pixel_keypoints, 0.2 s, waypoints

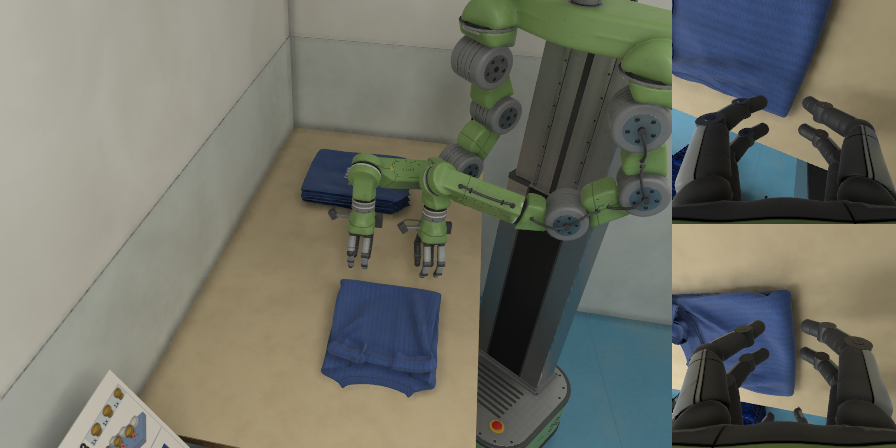R 64 93 1561, -4 89 46, 19 -45 87, 38, tips 19 -28 146, 18 26 146, -18 26 146, -18 -27 146. L 240 115 1534, -4 88 46, -11 -47 88, 38, tips 18 28 146, 18 -26 146, -18 -26 146, -18 26 146. Base. Camera 1130, 1 -79 -61

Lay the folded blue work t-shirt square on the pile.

R525491501521557502524544498t500500500i500500500m500500500r500500500 L595505501585557498593571503t500500501i500498501m500498501r500502501 B500500500
